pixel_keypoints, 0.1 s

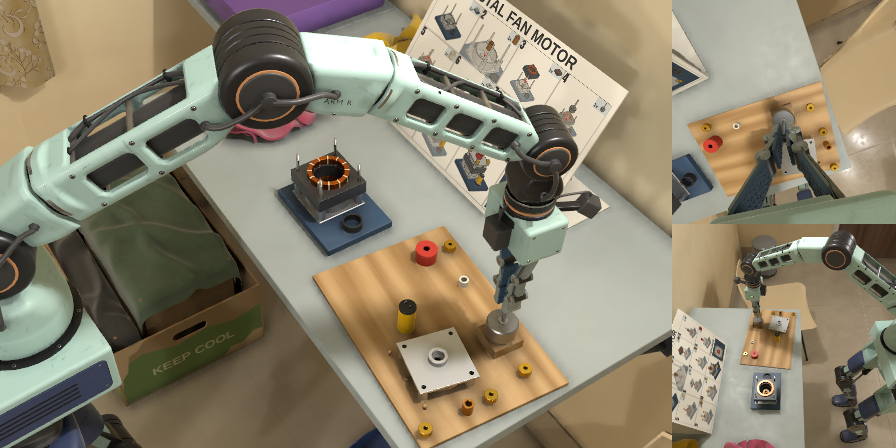R 238 99 1250, 0 69 73, 41 66 -63, 7. Base. Camera 1092, 0 -69 -73

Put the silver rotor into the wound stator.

R684512496667592494674607498 B500500500
